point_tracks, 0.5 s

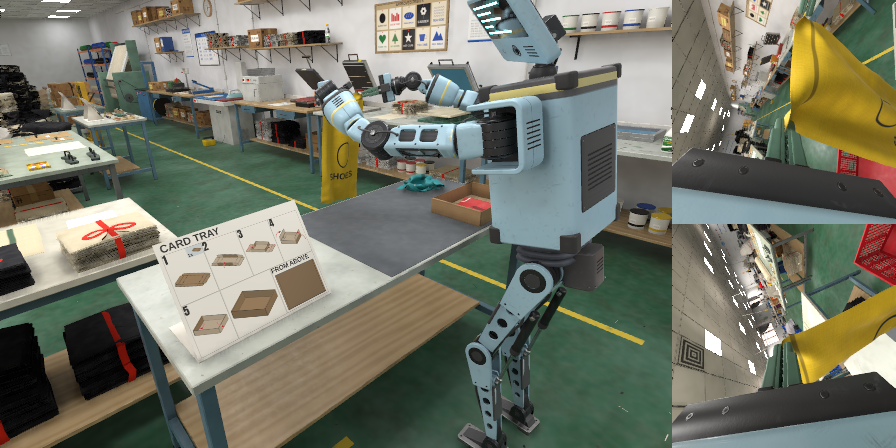R 122 -554 1730, -94 15 30, 22 96 20, 2. L -40 -490 1606, -6 -20 98, 22 95 20, 2. Base. Camera 1474, -5 -92 -40
0: (391.4, 85.9, 1.694)
1: (363.2, 90.3, 1.728)
2: (364.2, 95.5, 1.732)
10: (326.1, 95.6, 1.489)
11: (325.6, 101.8, 1.608)
12: (324.4, 96.2, 1.604)
base: (0.000, 0.000, 0.000)

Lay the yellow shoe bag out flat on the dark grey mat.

0: (393.6, 85.9, 1.702)
1: (365.5, 90.5, 1.736)
2: (366.4, 95.3, 1.740)
10: (323.3, 96.5, 1.482)
11: (322.9, 102.4, 1.602)
12: (321.8, 97.3, 1.597)
